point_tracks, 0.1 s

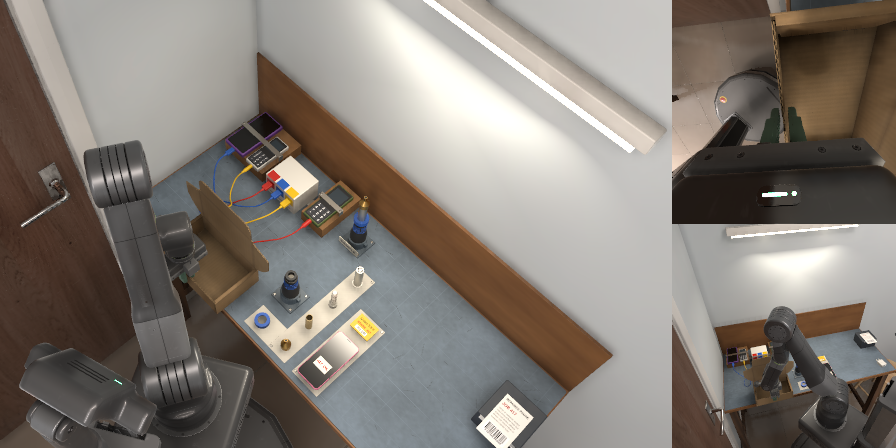R -367 126 1740, -7 50 86, 72 -58 39, 12. Base. Camera 1644, 7 -50 -86
0: (180.2, 251.5, 1.636)
1: (180.7, 278.0, 1.733)
2: (191.0, 270.2, 1.746)
base: (0.000, 0.000, 0.000)

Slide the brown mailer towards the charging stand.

0: (180.0, 251.4, 1.636)
1: (180.9, 277.7, 1.733)
2: (190.7, 270.3, 1.745)
